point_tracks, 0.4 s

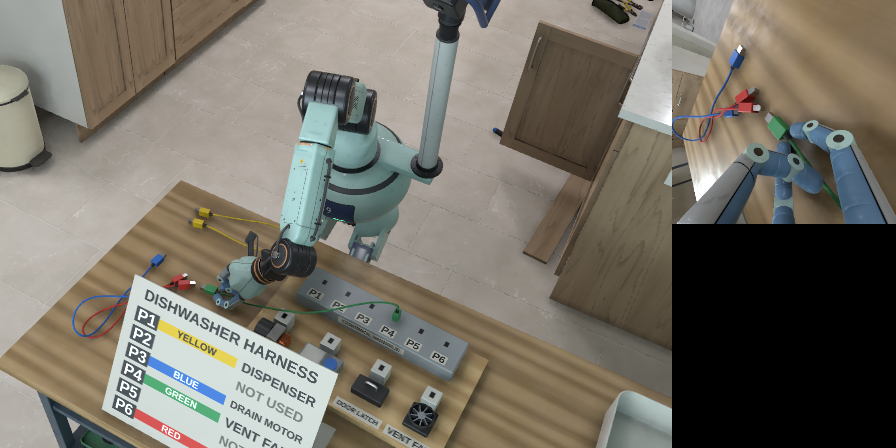R -263 147 1646, -70 31 65, 64 67 38, 25, tips 0 28 103, 15 8 146, -14 8 146. Base. Camera 1333, 9 -68 -72
0: (251.4, 274.4, 1.569)
1: (211.0, 282.0, 1.638)
2: (225.0, 294.8, 1.654)
3: (0.000, 0.028, 0.103)
4: (0.015, 0.008, 0.146)
5: (-0.014, 0.008, 0.146)
base: (0.000, 0.000, 0.000)

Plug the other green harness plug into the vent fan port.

0: (251.3, 274.6, 1.569)
1: (213.4, 284.5, 1.641)
2: (222.5, 292.7, 1.652)
3: (0.000, 0.028, 0.102)
4: (-0.003, 0.000, 0.137)
5: (0.004, -0.001, 0.136)
